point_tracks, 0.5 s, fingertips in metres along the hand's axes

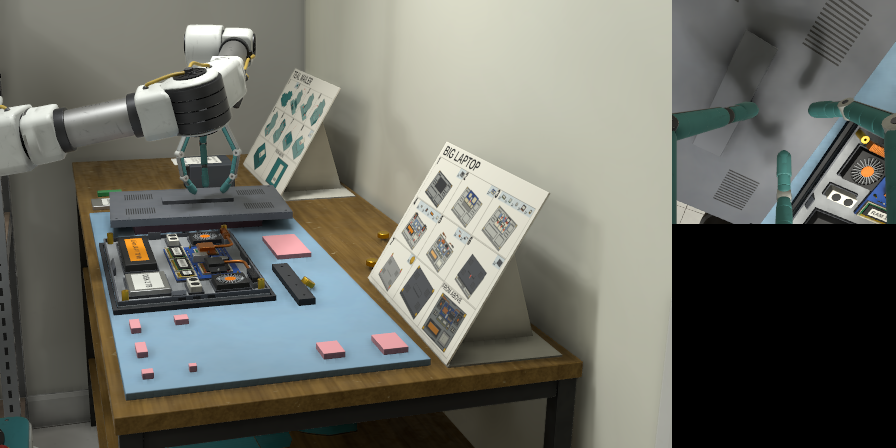R -267 -78 1985, -1 96 27, 24 26 -94, 56, tips 0 -35 199, 30 17 199, -29 17 199. Base. Camera 553, 1 -96 -27
0: (205.1, 128.2, 1.953)
1: (204.5, 181.4, 2.021)
2: (208.5, 189.6, 1.950)
3 thumb: (0.000, -0.035, 0.199)
4 index: (0.030, 0.017, 0.199)
5 middle: (-0.029, 0.017, 0.199)
base: (0.000, 0.000, 0.000)

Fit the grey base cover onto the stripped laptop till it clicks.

0: (195.2, 124.3, 1.997)
1: (194.8, 176.1, 2.069)
2: (198.8, 185.0, 1.989)
3 thumb: (0.000, -0.039, 0.200)
4 index: (0.034, 0.020, 0.199)
5 middle: (-0.034, 0.020, 0.199)
